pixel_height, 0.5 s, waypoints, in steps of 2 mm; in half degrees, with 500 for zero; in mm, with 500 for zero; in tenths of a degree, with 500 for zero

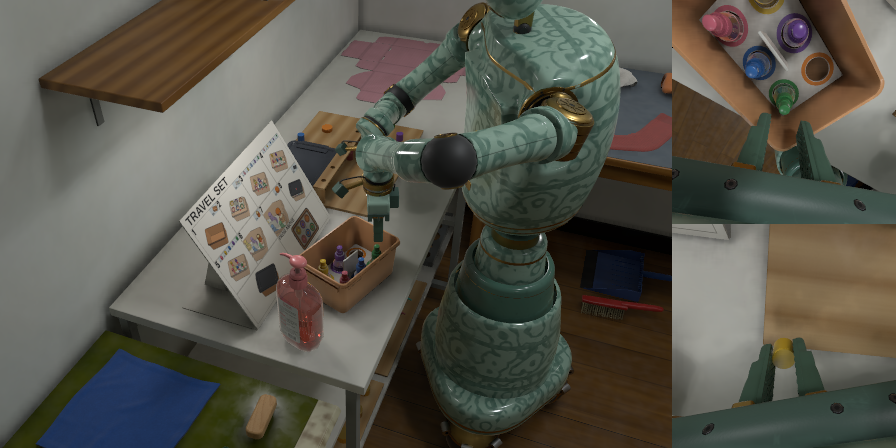R 80 1065 1426, 0 100 -1, 4 1 100, 20. L 79 988 1191, 2 100 1, 3 -1 100, 28. Base. Camera 1898, -1 63 78, 100 2 0

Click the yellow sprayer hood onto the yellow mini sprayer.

R373169457500500499480 L377226462500500500500 B500500500
